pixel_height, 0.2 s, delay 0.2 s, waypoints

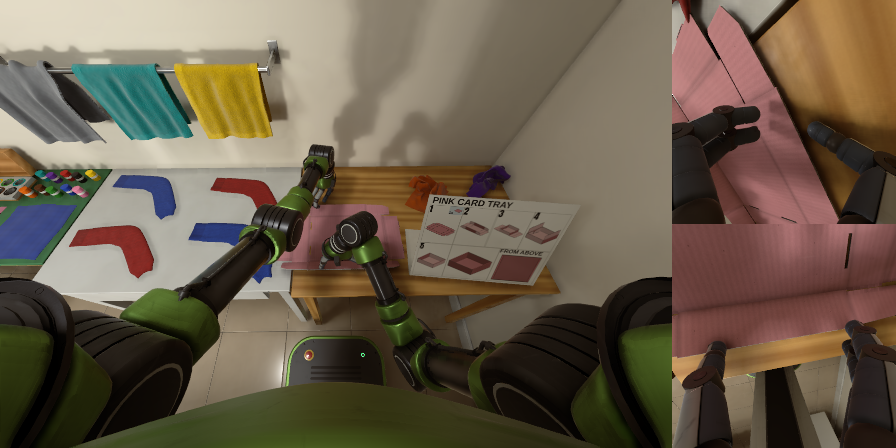R 23 705 288, 17 99 0, 99 -17 1, 126, tips 0 -75 146, 12 74 147, -12 74 147. L -69 754 576, -25 89 -38, 49 45 74, 46, tips 0 32 129, 12 -31 131, -12 -31 130. Base. Head 0 57. Camera 769, 0 84 54, 100 0 0

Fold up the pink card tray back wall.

R342265059500500500500t500501500i500500500m500500500 L319204015500500500504t500503501i500500500m500500500 B500500500 E503500
